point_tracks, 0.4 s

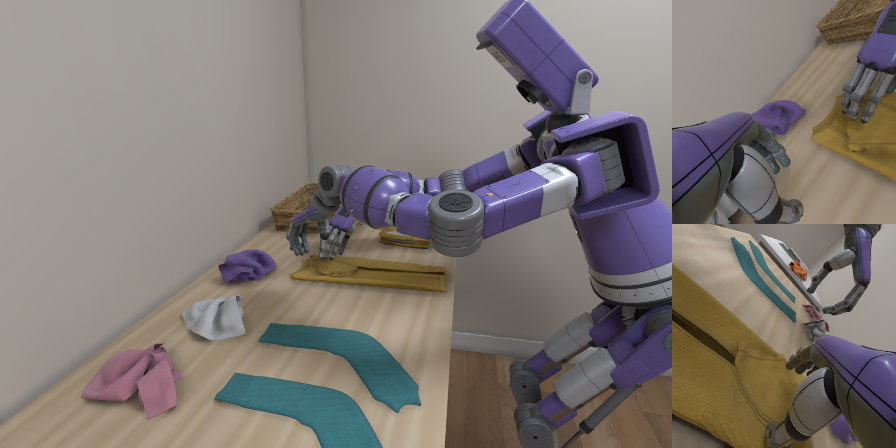R 6 84 1335, -24 94 23, -38 13 -92, 76, tips 15 22 125, 22 110 122, 4 115 124, -14 114 118. L -57 68 1110, 3 95 30, 75 18 -63, 39, tips 15 -20 124, 21 -74 125, 4 -74 125, -13 -74 122. Base. Camera 1333, -3 -95 -30
0: (347.1, 213.0, 1.307)
1: (342.9, 248.1, 1.379)
2: (331.0, 254.1, 1.291)
3: (0.015, 0.022, 0.125)
4: (0.022, 0.110, 0.122)
5: (0.004, 0.115, 0.124)
6: (-0.014, 0.114, 0.118)
10: (309.8, 203.6, 1.073)
11: (320.7, 252.9, 1.091)
12: (303.5, 247.7, 1.128)
13: (0.015, -0.020, 0.124)
14: (0.021, -0.074, 0.125)
15: (0.004, -0.074, 0.125)
16: (-0.013, -0.074, 0.122)
base: (0.000, 0.000, 0.000)

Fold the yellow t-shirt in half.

0: (342.4, 205.0, 1.305)
1: (342.2, 240.6, 1.372)
2: (327.5, 245.3, 1.310)
3: (0.015, 0.014, 0.124)
4: (0.021, 0.082, 0.125)
5: (0.004, 0.086, 0.125)
6: (-0.013, 0.084, 0.121)
10: (307.4, 206.8, 1.101)
11: (318.5, 254.7, 1.119)
12: (300.9, 249.6, 1.156)
13: (0.015, -0.019, 0.124)
14: (0.021, -0.075, 0.125)
15: (0.004, -0.075, 0.125)
16: (-0.013, -0.076, 0.121)
